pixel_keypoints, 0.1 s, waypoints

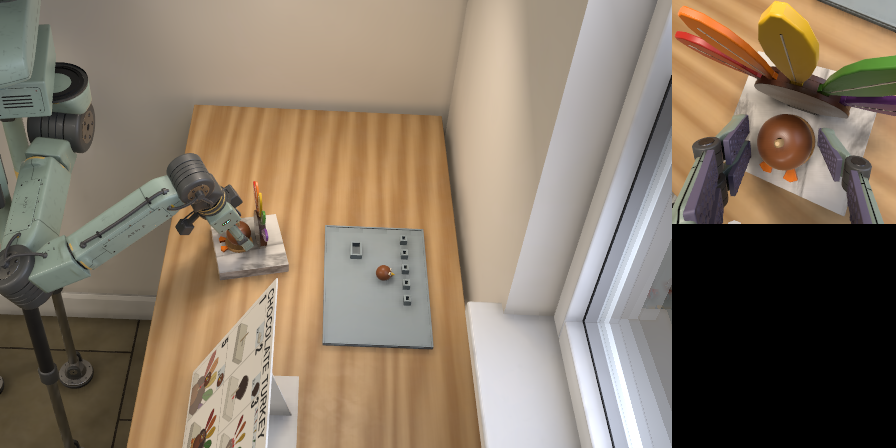R -199 13 1871, 25 38 89, 52 72 -45, 63. Base. Camera 1377, 5 -72 -69

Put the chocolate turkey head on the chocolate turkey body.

R376449477388464479408508479 B500500500
